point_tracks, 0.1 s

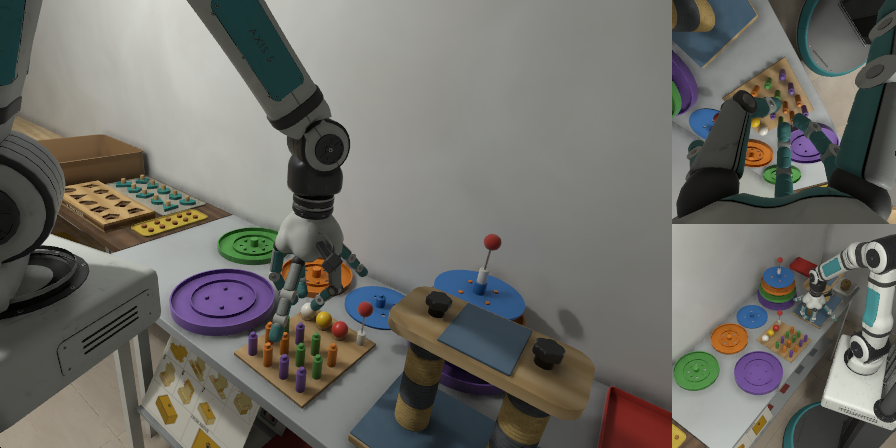R -48 118 648, -10 91 40, -82 -30 49, 23, tips 0 -20 146, 113 -37 129, 11 16 146, -11 16 146, -113 -37 129. Base. Camera 583, 9 -91 -40
0: (310.2, 228.8, 0.599)
1: (315.5, 301.4, 0.638)
2: (294.7, 291.0, 0.658)
3: (0.000, -0.020, 0.146)
4: (0.113, -0.037, 0.129)
5: (0.011, 0.016, 0.146)
6: (-0.011, 0.016, 0.146)
7: (-0.113, -0.037, 0.129)
base: (0.000, 0.000, 0.000)

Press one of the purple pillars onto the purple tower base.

0: (310.4, 236.8, 0.606)
1: (315.4, 308.6, 0.643)
2: (295.2, 297.4, 0.665)
4: (0.112, -0.037, 0.129)
7: (-0.112, -0.037, 0.129)
